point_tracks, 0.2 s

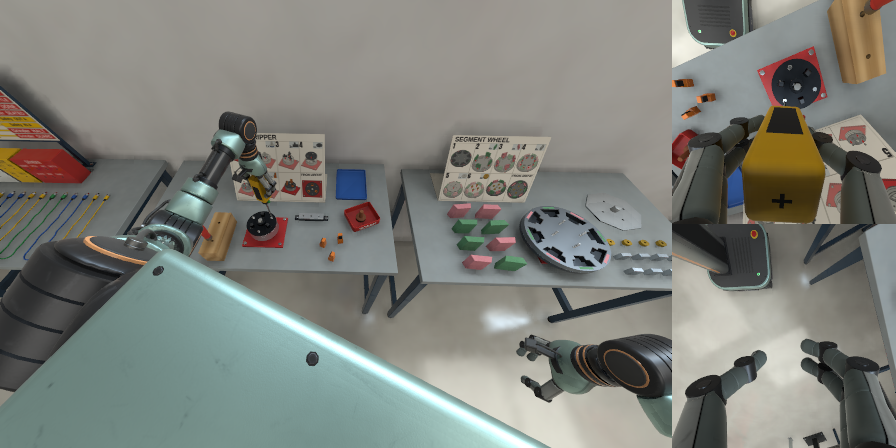R 440 327 513, 0 55 83, 43 -75 50, 37, tips 0 -28 145, 12 26 147, -12 26 147. L -260 -119 781, -2 57 82, -90 -37 24, 36, tips 0 26 145, 12 -26 146, -12 -27 146. Base. Camera 830, 0 -56 -83
0: (573.7, 364.6, 0.413)
1: (526.9, 379.6, 0.499)
2: (527.0, 353.0, 0.527)
3: (0.000, -0.028, 0.145)
4: (0.012, 0.026, 0.147)
5: (-0.012, 0.026, 0.147)
10: (250.3, 161.5, 0.682)
11: (254.0, 186.1, 0.788)
12: (267.1, 191.5, 0.774)
13: (0.000, 0.026, 0.145)
14: (0.012, -0.026, 0.146)
15: (-0.012, -0.027, 0.146)
base: (0.000, 0.000, 0.000)

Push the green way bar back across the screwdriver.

0: (573.7, 364.9, 0.412)
1: (526.9, 379.7, 0.498)
2: (527.0, 353.3, 0.527)
3: (0.000, -0.027, 0.145)
4: (0.012, 0.025, 0.147)
10: (250.4, 162.1, 0.683)
11: (255.9, 187.4, 0.787)
12: (265.4, 191.2, 0.777)
13: (0.000, 0.000, 0.134)
14: (0.012, -0.006, 0.139)
15: (-0.012, -0.008, 0.141)
